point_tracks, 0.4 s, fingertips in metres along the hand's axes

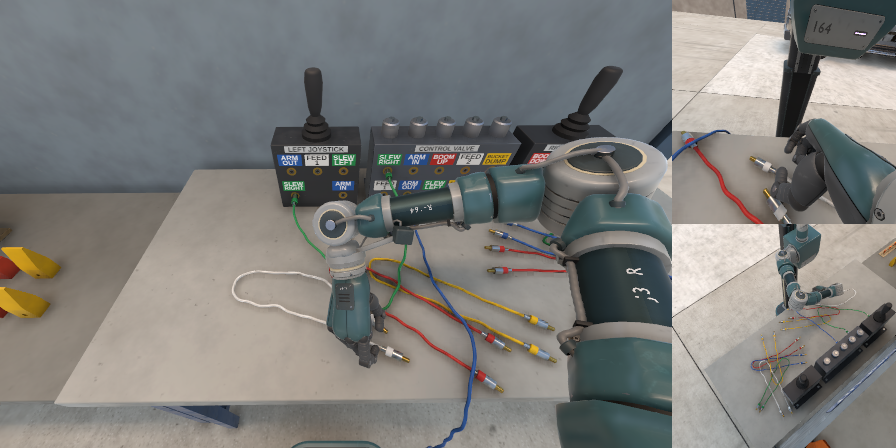R 75 205 459, 45 70 55, -30 70 -64, 12, tips 17 28 106, 17 66 108, 7 44 74, -10 40 66, -21 39 60. Base. Head 0 47. Camera 522, 0 -68 -73
0: (348.7, 303.5, 0.393)
1: (379.5, 331.0, 0.469)
2: (375.9, 348.8, 0.449)
3 thumb: (0.017, 0.028, 0.106)
4 index: (0.017, 0.066, 0.108)
5 middle: (0.007, 0.044, 0.074)
6 ring: (-0.010, 0.040, 0.066)
7 little: (-0.021, 0.039, 0.060)
base: (0.000, 0.000, 0.000)
head: (-0.001, 0.821)

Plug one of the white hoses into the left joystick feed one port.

0: (347.3, 291.2, 0.407)
1: (377.4, 322.8, 0.480)
2: (372.2, 339.1, 0.460)
4 index: (0.017, 0.067, 0.108)
6 ring: (-0.010, 0.040, 0.065)
